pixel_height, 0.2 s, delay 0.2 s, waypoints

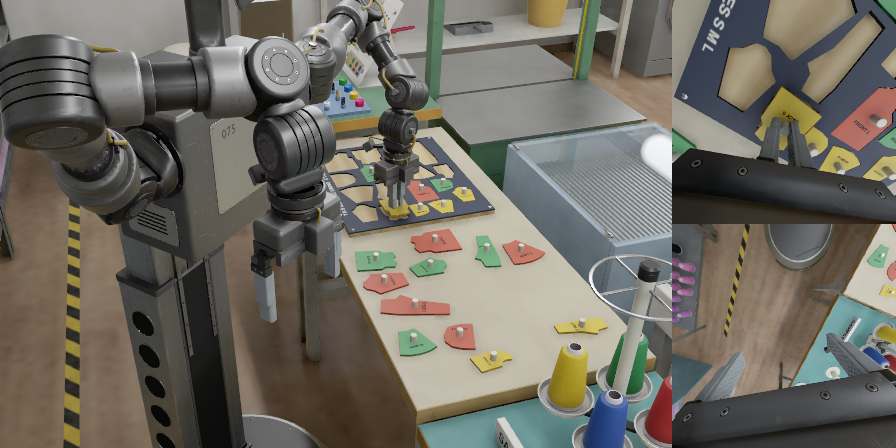R -54 599 790, 0 100 0, 65 0 76, 110. L 135 989 1657, 0 100 0, 77 0 63, 11. Base. Camera 1033, -1 54 84, 100 1 0

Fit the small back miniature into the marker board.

R300287435500500500500 L395204036500501500489 B500500500
